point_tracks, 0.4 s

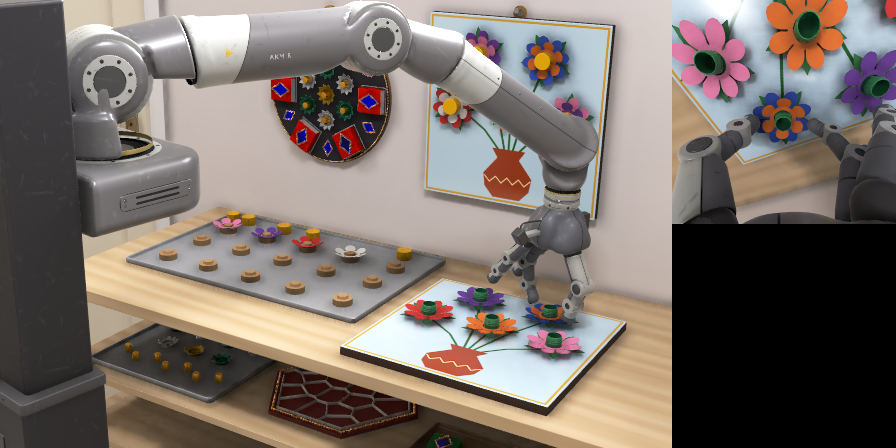R 371 132 1709, -2 94 35, -52 -31 79, 65, tips 0 -45 176, 30 117 164, 0 43 178, -30 118 162. Base. Camera 1527, 1 -95 -32
0: (556.7, 234.8, 1.667)
1: (567.1, 309.0, 1.675)
2: (532.8, 290.5, 1.743)
3: (0.000, -0.045, 0.176)
4: (0.030, 0.117, 0.164)
5: (0.000, 0.043, 0.178)
6: (-0.030, 0.118, 0.162)
base: (0.000, 0.000, 0.000)

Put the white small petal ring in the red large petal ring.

0: (556.9, 233.3, 1.666)
1: (568.0, 307.9, 1.673)
2: (532.3, 288.6, 1.744)
3: (0.000, -0.047, 0.176)
4: (0.030, 0.124, 0.157)
5: (0.000, 0.046, 0.178)
6: (-0.030, 0.124, 0.157)
